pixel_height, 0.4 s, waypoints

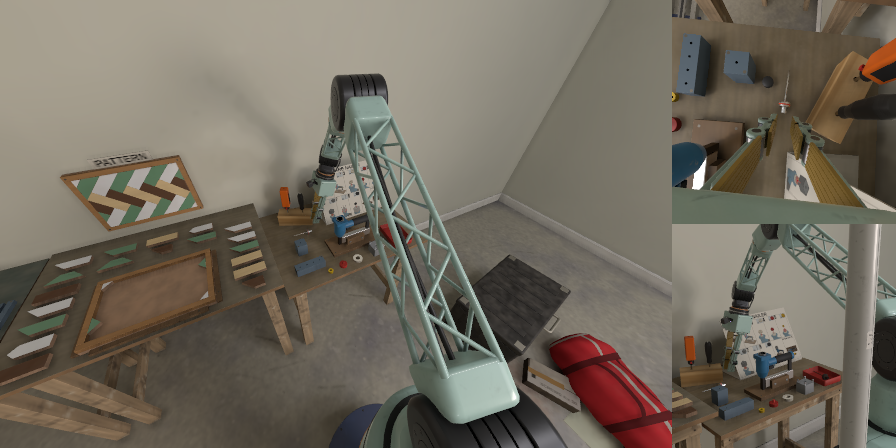R -110 766 930, -24 97 -10, -39 0 92, 28. Base. Head -18 41. Camera 867, 0 66 75, 100 0 0

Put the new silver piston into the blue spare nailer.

R312227029500499500500 B500500500 E500500
